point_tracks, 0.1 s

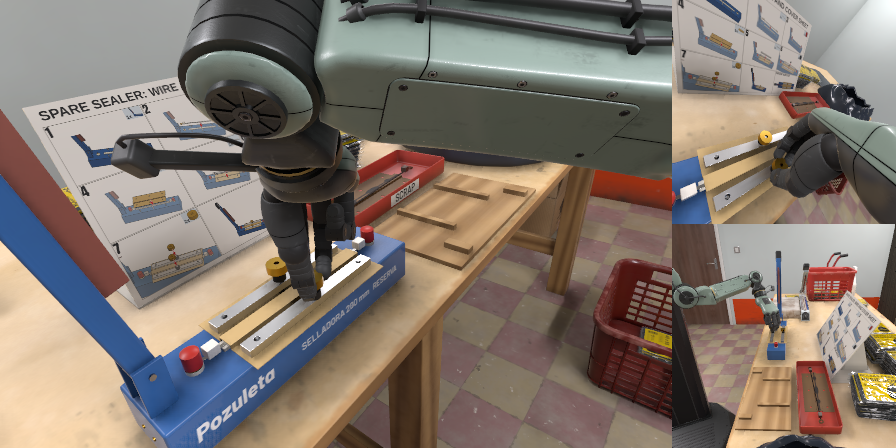R -27 52 434, 9 87 48, 10 -49 87, 15, tips 21 38 149, 31 72 150, 9 71 150, -14 52 67. Base. Camera 352, -9 -87 -48
0: (294.9, 165.7, 0.377)
1: (307.3, 282.0, 0.419)
2: (312.4, 262.6, 0.449)
3: (0.021, 0.038, 0.149)
4: (0.031, 0.072, 0.150)
5: (0.009, 0.071, 0.150)
6: (-0.014, 0.052, 0.067)
base: (0.000, 0.000, 0.000)

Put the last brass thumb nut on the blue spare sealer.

0: (295.3, 164.5, 0.377)
1: (309.0, 277.1, 0.425)
2: (311.5, 266.0, 0.443)
3: (0.021, 0.045, 0.147)
4: (0.030, 0.068, 0.148)
5: (0.008, 0.068, 0.148)
